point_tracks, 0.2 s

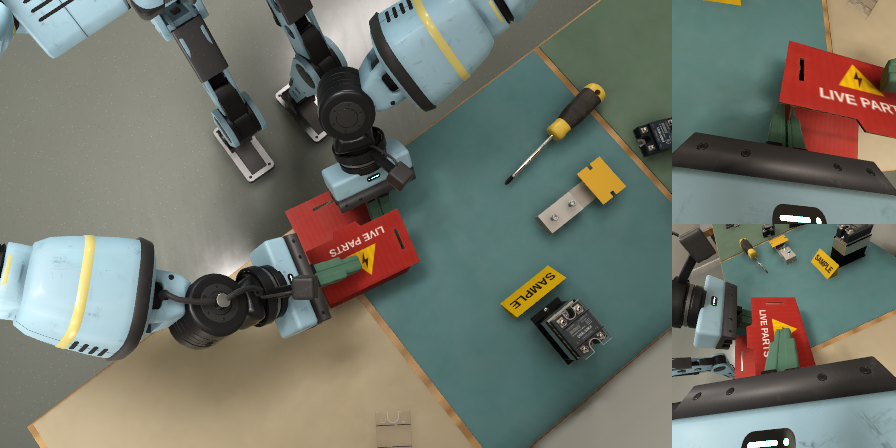R 17 54 808, 75 -20 62, 39 90 -18, 0. L 71 5 894, 29 73 62, -90 43 -9, 1. Base. Camera 894, 0 -20 -98
0: (272.4, 289.7, 0.733)
1: (345.2, 258.0, 0.810)
2: (351.3, 272.2, 0.806)
10: (363.1, 159.6, 0.820)
11: (378.4, 229.5, 0.893)
12: (391.2, 223.3, 0.895)
base: (0.000, 0.000, 0.000)

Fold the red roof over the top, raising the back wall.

0: (272.4, 289.3, 0.737)
1: (344.8, 257.6, 0.814)
2: (350.9, 271.9, 0.810)
10: (363.3, 160.4, 0.820)
11: (378.8, 230.0, 0.893)
12: (391.4, 223.9, 0.895)
